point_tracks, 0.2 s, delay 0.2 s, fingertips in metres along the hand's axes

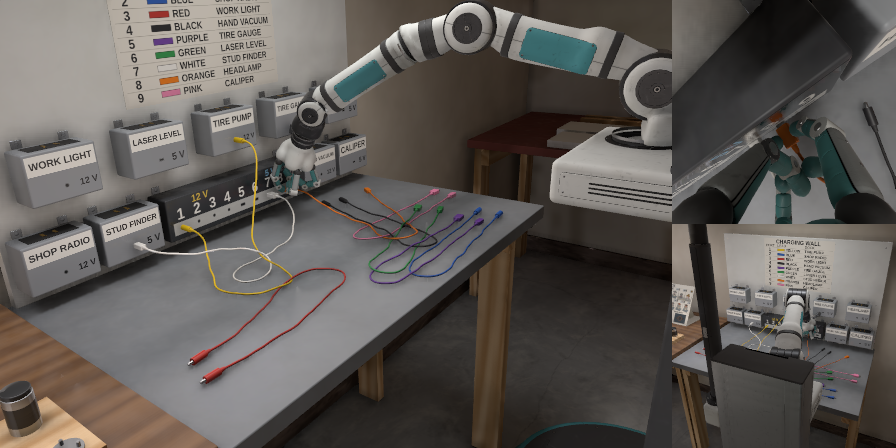R -134 -100 1512, -33 69 64, 68 65 -35, 38, tips 0 28 100, 17 1 146, 16 22 108, -16 21 107, -12 2 144. Base. Camera 526, -5 -93 -36
0: (297.4, 150.4, 1.435)
1: (277.5, 178.5, 1.522)
2: (291.6, 192.2, 1.502)
3 thumb: (0.000, 0.028, 0.100)
4 index: (0.017, 0.001, 0.146)
5 middle: (0.016, 0.022, 0.108)
6 ring: (-0.016, 0.021, 0.107)
7 little: (-0.012, 0.002, 0.144)
base: (0.000, 0.000, 0.000)

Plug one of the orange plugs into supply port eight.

0: (295.8, 151.8, 1.438)
1: (275.9, 179.6, 1.525)
2: (290.0, 193.4, 1.505)
4 index: (0.004, 0.000, 0.140)
7 little: (-0.002, -0.003, 0.140)
